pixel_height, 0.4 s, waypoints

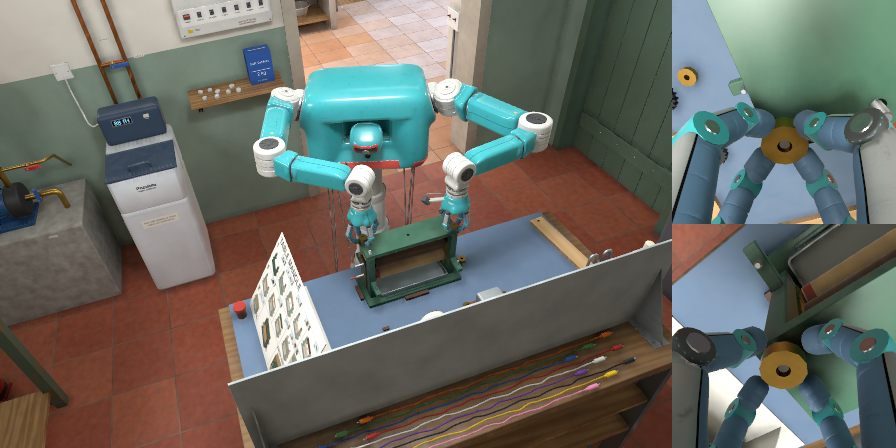R -6 1063 1096, -1 100 0, 48 1 -87, 33, tips 0 -23 123, 23 0 123, 0 23 123, -23 0 123. L 268 1063 1125, 0 100 0, -71 0 71, 20, tips 0 17 122, 17 0 123, 0 -17 122, -17 0 122. Base. Camera 1292, -6 67 74, 100 8 0

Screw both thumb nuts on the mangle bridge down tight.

R362236230500452500487t500503500i494500500m500494500r506500500 L453224230500500500485t500484491i478502488m499522487r522502488 B500500500
